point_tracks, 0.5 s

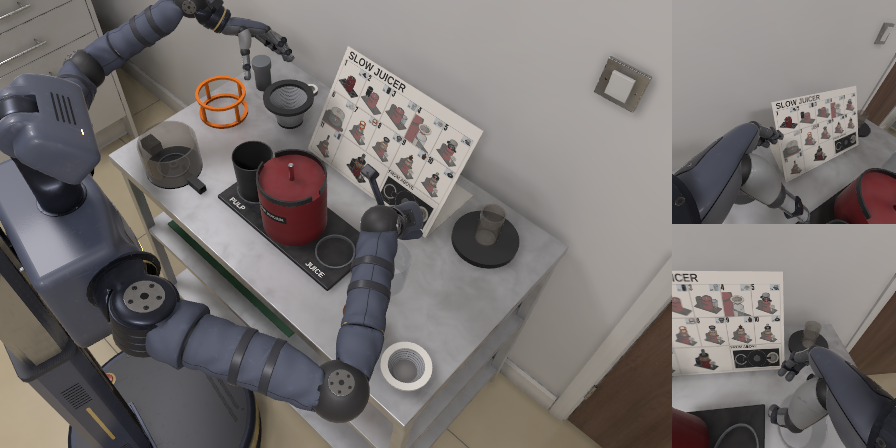R 116 -11 1336, -29 14 95, 92 -24 31, 43, tips 15 18 124, 24 76 125, 6 76 125, -10 41 66, -22 39 59. L -159 -374 1466, 38 88 31, -81 47 -35, 96, tips 15 12 123, 21 -106 124, 4 -106 125, -13 -107 122, -28 -104 102. Base. Camera 1245, 1 -60 -80
0: (411.6, 209.1, 1.223)
1: (375.9, 221.4, 1.326)
2: (401.9, 214.5, 1.346)
3: (0.015, 0.018, 0.124)
4: (0.024, 0.076, 0.125)
5: (0.006, 0.076, 0.125)
6: (-0.010, 0.041, 0.066)
7: (-0.022, 0.039, 0.059)
10: (246.3, 14.9, 1.430)
11: (246.5, 74.0, 1.446)
12: (288.1, 55.4, 1.487)
13: (0.015, 0.012, 0.123)
14: (0.021, -0.106, 0.124)
15: (0.004, -0.106, 0.125)
16: (-0.013, -0.107, 0.122)
17: (-0.028, -0.104, 0.102)
base: (0.000, 0.000, 0.000)

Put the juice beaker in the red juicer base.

0: (441.2, 244.3, 1.213)
1: (403.1, 247.7, 1.319)
2: (429.9, 243.5, 1.337)
4: (0.024, 0.075, 0.125)
6: (-0.010, 0.040, 0.066)
7: (-0.021, 0.040, 0.058)
10: (246.4, 14.9, 1.430)
11: (246.5, 74.0, 1.446)
12: (288.1, 55.4, 1.487)
